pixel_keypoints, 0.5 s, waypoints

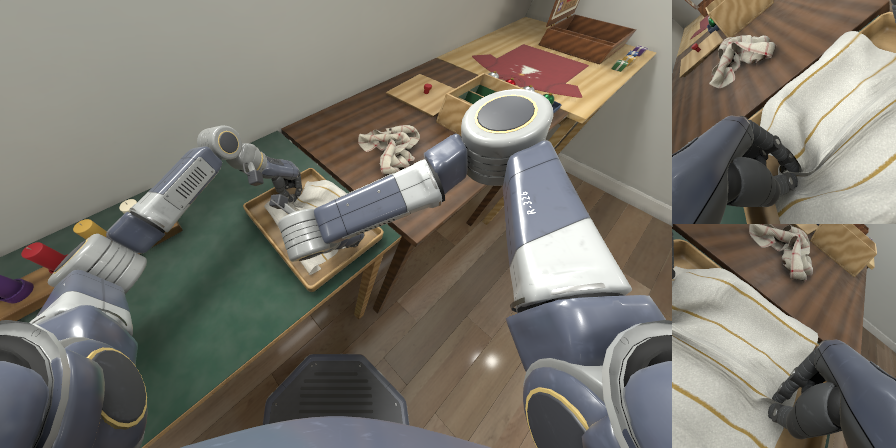R 0 46 621, -8 51 86, 68 -60 42, 0, tips 16 37 125, 17 50 125, 7 45 63, -10 43 56, -22 42 51. L -126 -75 705, 6 64 76, -84 44 -31, 0, tips 17 -44 124, 24 -55 126, 6 -45 63, -10 -43 56, -22 -42 51. Base. Head 0 55. Camera 555, 0 -57 -82

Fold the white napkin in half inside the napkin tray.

R504476458496522465502514466t502522491i503479490m500500500r500500500l501499501 L443394467449452471457448471t501481492i495518492m500500501r500500500l501501501 B500500500
